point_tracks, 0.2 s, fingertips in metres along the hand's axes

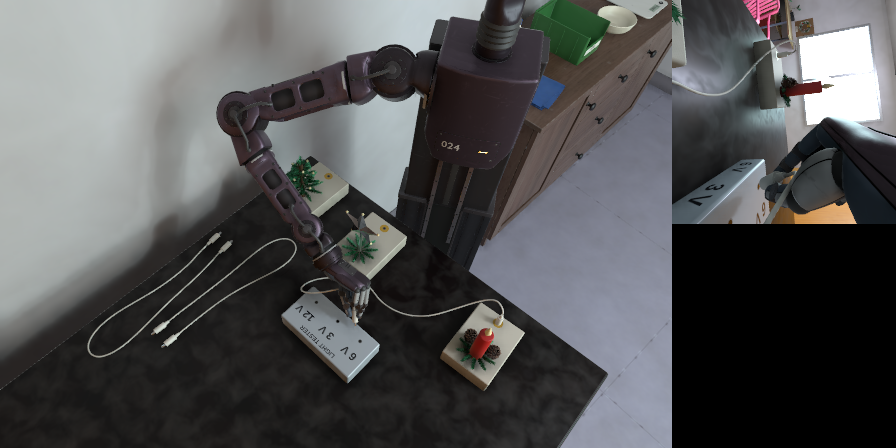R 39 184 1080, 0 97 25, 95 8 -30, 1, tips 12 29 105, 13 49 106, 6 37 56, -8 35 50, -18 34 45. Base. Camera 2071, 0 -57 -82
0: (353.9, 256.4, 1.049)
1: (348.6, 310.5, 1.083)
2: (358.4, 311.8, 1.076)
3 thumb: (0.012, 0.029, 0.105)
4 index: (0.013, 0.049, 0.106)
5 middle: (0.006, 0.037, 0.056)
6 ring: (-0.008, 0.035, 0.050)
7 little: (-0.018, 0.034, 0.045)
base: (0.000, 0.000, 0.000)

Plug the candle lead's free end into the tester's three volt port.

0: (347.9, 256.2, 1.026)
1: (343.8, 309.5, 1.068)
2: (352.5, 311.6, 1.059)
3 thumb: (0.013, 0.036, 0.103)
4 index: (0.014, 0.041, 0.104)
5 middle: (0.006, 0.037, 0.057)
7 little: (-0.017, 0.034, 0.045)
